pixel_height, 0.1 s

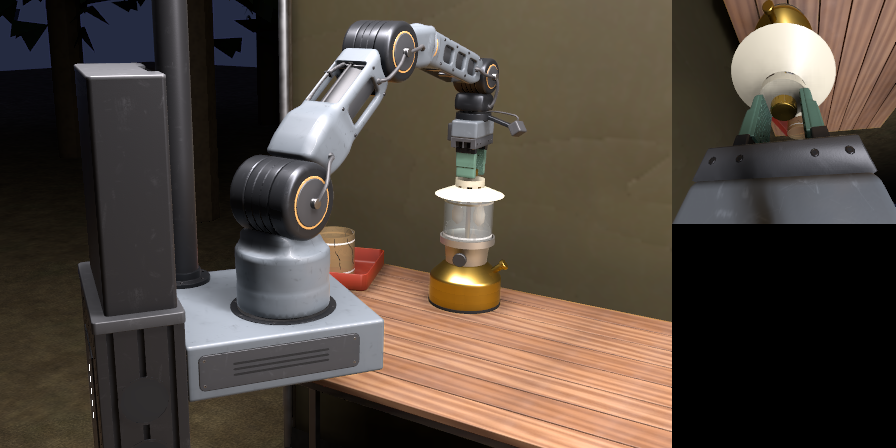R 275 305 1558, 0 100 0, -52 0 -85, 38. Base. Camera 588, 0 26 97, 100 -1 0

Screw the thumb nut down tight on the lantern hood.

R470168284500455501462
